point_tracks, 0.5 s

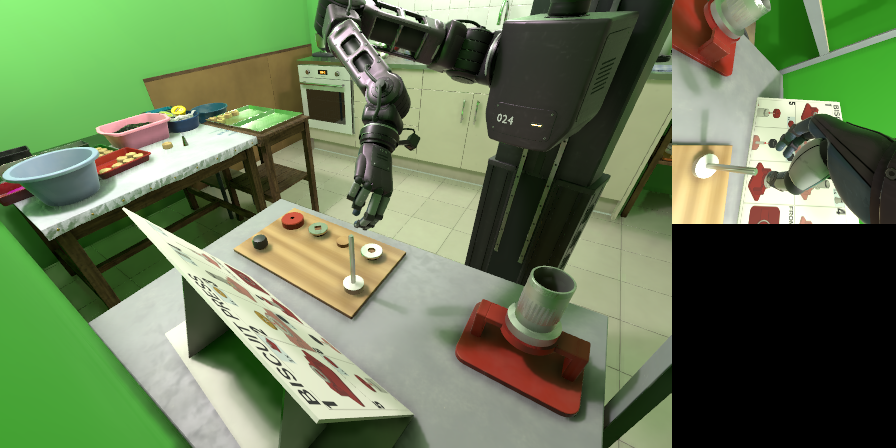R 41 -13 524, -41 78 47, 15 57 -81, 26, tips 12 20 104, 20 59 105, 5 59 105, -8 34 56, -18 33 50. Base. Camera 1327, -7 -81 -58
0: (394.7, 152.7, 0.467)
1: (356.4, 208.3, 0.543)
2: (362.3, 223.2, 0.505)
3: (0.012, 0.020, 0.104)
4: (0.020, 0.059, 0.105)
5: (0.005, 0.059, 0.105)
6: (-0.008, 0.034, 0.056)
7: (-0.018, 0.033, 0.050)
base: (0.000, 0.000, 0.000)

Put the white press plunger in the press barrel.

0: (385.8, 158.3, 0.488)
1: (346.9, 212.0, 0.556)
2: (354.5, 226.5, 0.519)
3: (0.012, 0.020, 0.105)
7: (-0.018, 0.033, 0.051)
